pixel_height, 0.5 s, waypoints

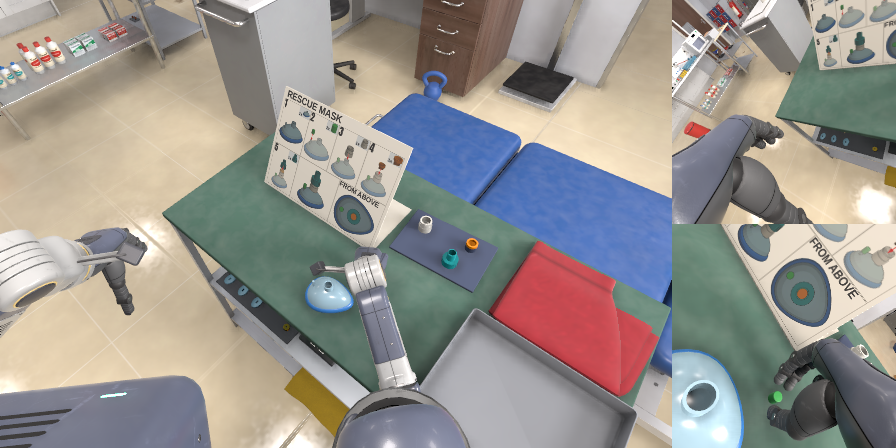R 26 863 497, 0 100 0, 14 0 99, 25, tips 15 27 124, 23 67 126, 6 67 126, -10 40 66, -22 39 60. L -365 557 335, 0 100 0, 16 0 -99, 96, tips 15 12 123, 21 -106 124, 4 -106 125, -13 -107 122, -28 -104 102. Base. Camera 888, -4 79 61, 100 5 0

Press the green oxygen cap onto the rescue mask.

R362279017500500500495t500504500i500495500m500495500r500501500l500501500 L133275331 B500500500
